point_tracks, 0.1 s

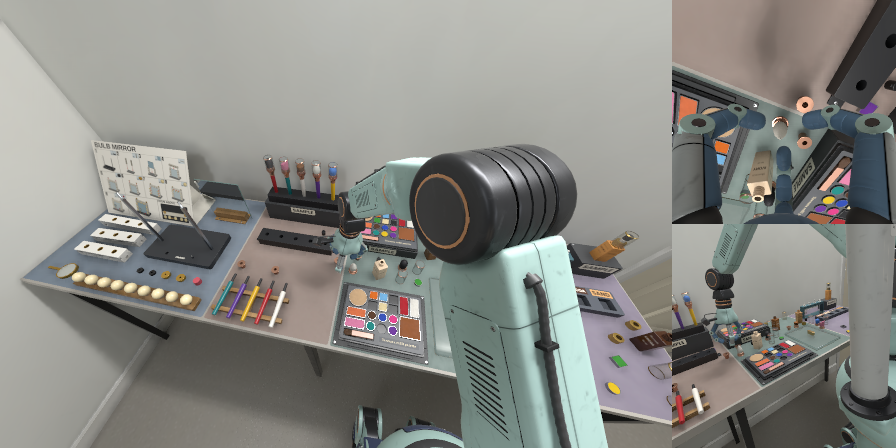R 23 117 740, -10 65 75, 30 -70 64, 45, tips 0 -30 132, 27 15 133, -27 15 132. Base. Camera 713, 0 -66 -75
0: (347.0, 236.5, 0.649)
1: (339.0, 266.5, 0.719)
2: (344.6, 250.7, 0.761)
3: (0.000, -0.030, 0.132)
4: (0.027, 0.015, 0.133)
5: (-0.027, 0.015, 0.132)
base: (0.000, 0.000, 0.000)

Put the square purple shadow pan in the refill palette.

0: (345.6, 228.6, 0.668)
1: (338.8, 258.8, 0.738)
2: (341.4, 242.9, 0.780)
4: (0.026, 0.015, 0.133)
5: (-0.027, 0.014, 0.132)
